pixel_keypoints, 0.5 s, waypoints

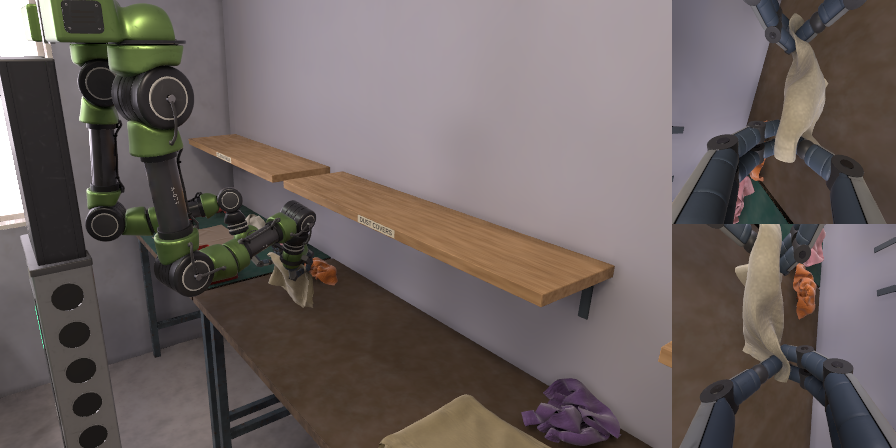R -97 131 1566, 16 40 90, 45 -84 29, 0, tips 0 -10 143, 12 3 145, -12 4 144. L -188 107 1637, 71 53 46, -45 85 -29, 0, tips 0 8 143, 12 -9 146, -12 -9 145. Base. Camera 1607, 0 -94 -33

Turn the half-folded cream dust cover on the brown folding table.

R452546493468571490472563488t500507497i500493497m500497499 L420514519449551507452543505t500493497i500508497m500505498 B500500500
